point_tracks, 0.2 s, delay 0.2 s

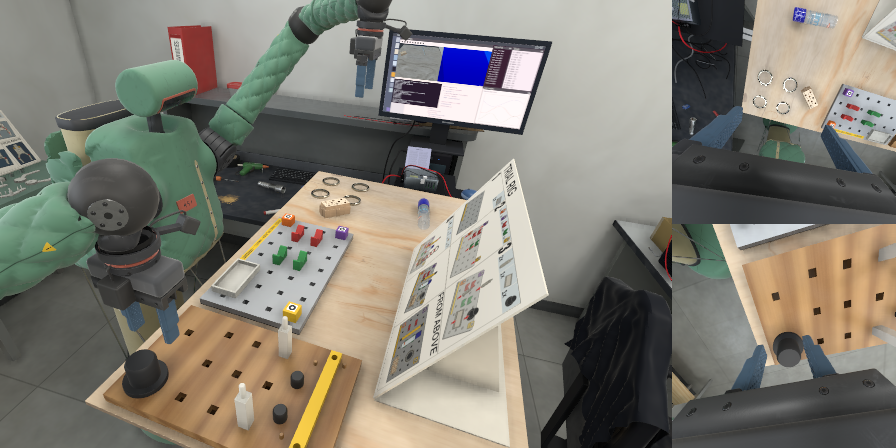R -262 147 517, -6 85 52, 94 22 -25, 51. L 75 -353 938, -7 85 52, -27 49 -83, 110. Base. Camera 1581, 6 -85 -52
0: (133.0, 258.9, 0.455)
1: (132.3, 318.8, 0.526)
2: (172.9, 333.2, 0.508)
10: (369.0, 35.1, 0.875)
11: (358.3, 91.6, 0.884)
12: (368.5, 82.8, 0.992)
base: (0.000, 0.000, 0.000)

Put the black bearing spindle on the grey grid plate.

0: (124.0, 264.4, 0.442)
1: (124.2, 325.2, 0.513)
2: (165.6, 340.2, 0.495)
